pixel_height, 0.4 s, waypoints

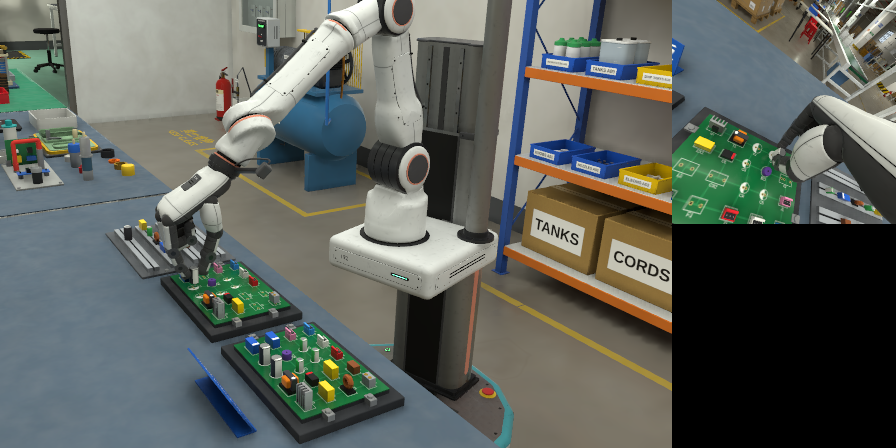R -262 539 1199, 2 100 0, -89 2 -45, 3, tips 21 47 176, 23 80 178, 9 64 89, -14 60 80, -31 59 73. Base. Camera 605, 1 35 94, 100 -3 0

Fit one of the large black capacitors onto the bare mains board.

R190270060502504497497t504522493i504477491m500499500r499501499l501500501 B500500500
